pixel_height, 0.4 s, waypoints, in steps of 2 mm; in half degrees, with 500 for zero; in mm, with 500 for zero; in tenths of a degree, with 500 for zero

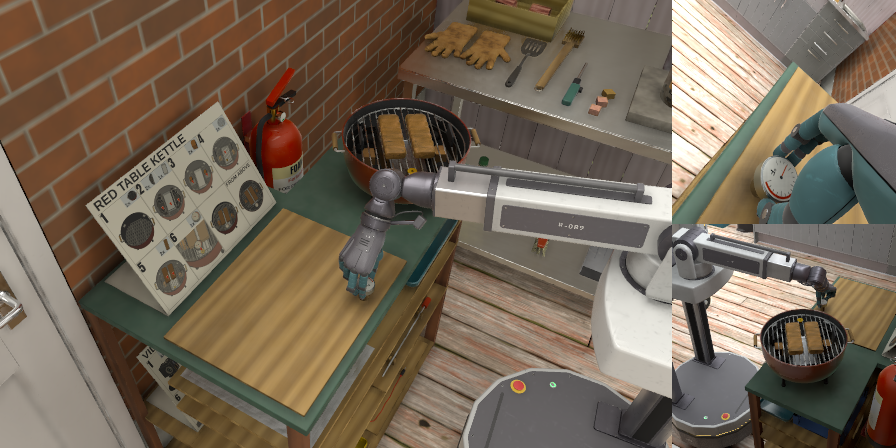R 74 1047 846, 0 100 1, -51 0 -86, 41, tips 15 18 122, 24 73 123, 7 74 123, -9 31 78, -18 32 70. Base. Camera 1981, 1 71 70, 100 -1 0

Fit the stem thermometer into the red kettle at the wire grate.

R364280472500500501484t500508498i499495499m500495499r500498493l502498493 B500500500
